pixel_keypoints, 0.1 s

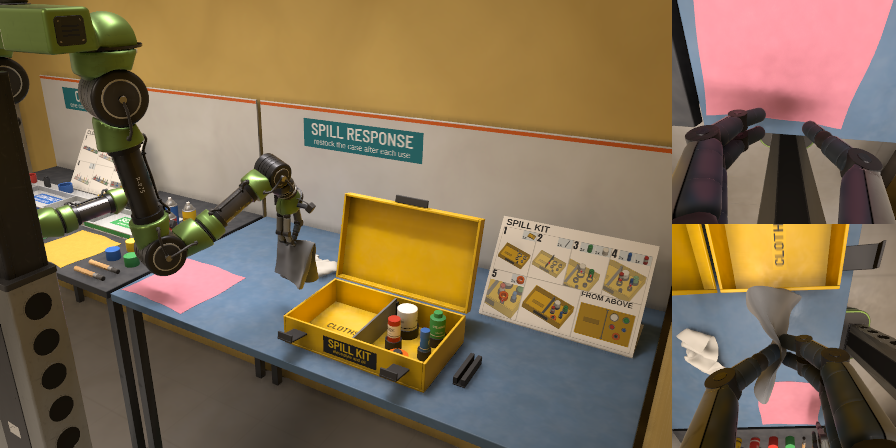R -127 47 1671, 1 93 37, -48 33 -81, 0, tips 0 -11 144, 12 3 146, -12 3 146. L -546 130 1850, 1 93 37, 84 20 -50, 40, tips 0 29 145, 12 -28 146, -12 -28 147. Base. Camera 1736, -1 -93 -38

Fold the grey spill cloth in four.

R468465490470524491466527491t500520490i500486493m500484492 L321508500331563501320558499t500500500i500499500m500499500 B500500500
